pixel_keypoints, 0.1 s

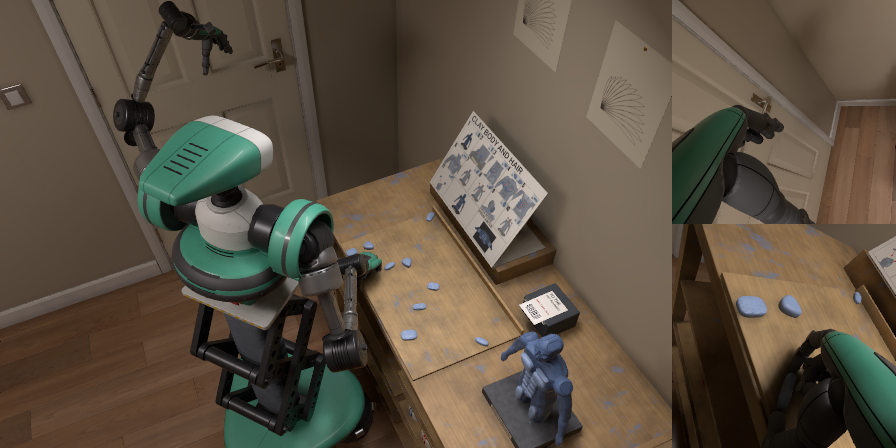R 94 170 2032, 9 66 74, 43 -70 57, 29, tips 16 16 107, 16 78 108, 7 43 74, -10 40 66, -21 39 60. L -349 -481 1828, 9 67 74, -47 68 -56, 96, tips 15 12 123, 21 -106 124, 4 -106 125, -13 -107 122, -28 -104 102. Base. Camera 1633, -9 -67 -74

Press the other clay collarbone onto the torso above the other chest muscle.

R526542500524587499531566502t500499500i500500500m500500500r500500500l499500499 L371200500 B500500500
